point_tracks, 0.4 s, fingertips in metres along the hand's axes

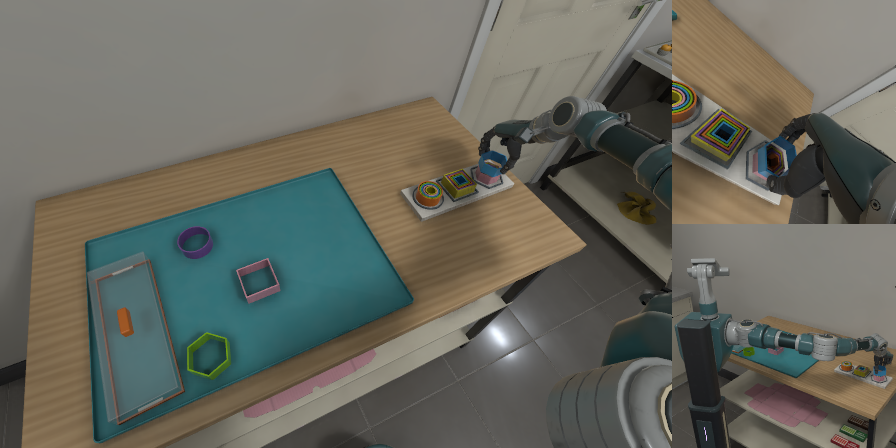R 400 -162 878, -3 59 81, -42 -74 53, 56, tips 15 11 124, 24 82 126, 7 82 125, -10 43 56, -22 42 51. Base. Camera 1493, 3 -60 -80
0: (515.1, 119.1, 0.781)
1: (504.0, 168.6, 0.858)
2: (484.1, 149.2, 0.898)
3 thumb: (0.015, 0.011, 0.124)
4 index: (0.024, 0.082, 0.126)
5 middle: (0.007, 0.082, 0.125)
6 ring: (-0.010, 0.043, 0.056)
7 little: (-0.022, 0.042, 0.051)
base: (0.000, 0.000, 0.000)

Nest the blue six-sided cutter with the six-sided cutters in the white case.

0: (513.0, 122.4, 0.788)
1: (500.1, 169.2, 0.868)
2: (484.3, 153.6, 0.901)
3 thumb: (0.016, 0.022, 0.123)
4 index: (0.023, 0.077, 0.125)
5 middle: (0.006, 0.075, 0.124)
6 ring: (-0.010, 0.043, 0.055)
7 little: (-0.021, 0.042, 0.051)
